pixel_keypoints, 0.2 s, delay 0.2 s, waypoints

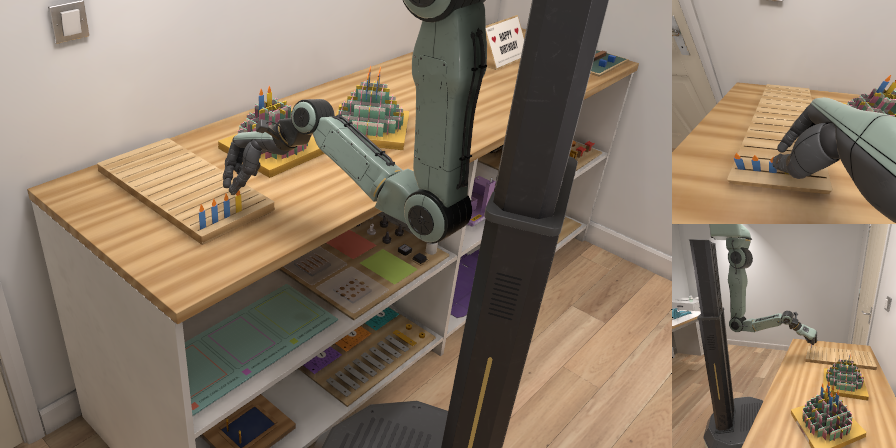R -233 -90 1565, -46 85 25, -54 -50 68, 0, tips 19 43 149, 21 69 151, 8 52 89, -13 48 80. Base. Camera 914, 4 -83 -56

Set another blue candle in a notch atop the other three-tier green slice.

R415384503395459502389451505t500500500i500500500m500500500r500500500 B500500500
